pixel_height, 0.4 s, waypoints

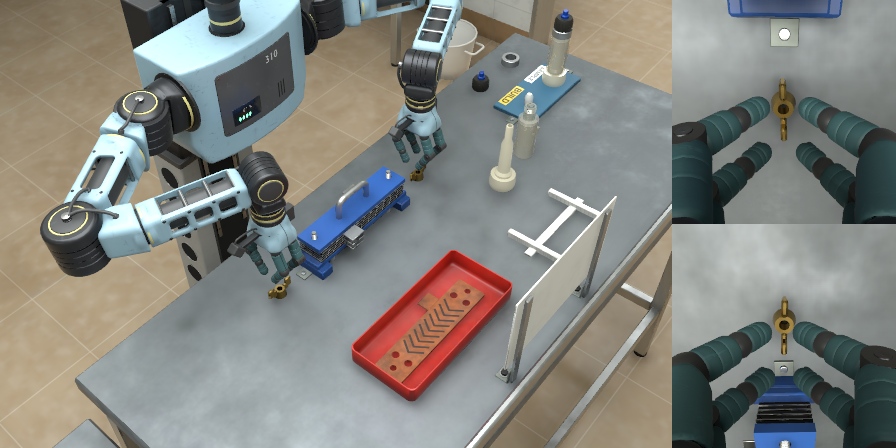R -158 1083 947, 0 100 1, -74 -1 67, 13, tips 18 -16 130, 19 14 130, -19 15 129, -19 -15 129. L 122 1098 1259, 0 100 0, -74 0 67, 18, tips 18 17 131, 19 -17 131, -19 -17 131, -19 17 131. Base. Camera 1162, -3 72 70, 100 5 0

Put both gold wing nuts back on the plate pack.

R276273059499500500505t500498501i500504502m500502502r500498502 L417157058500500500499t500501500i500500500m500500500r500501500 B500500500
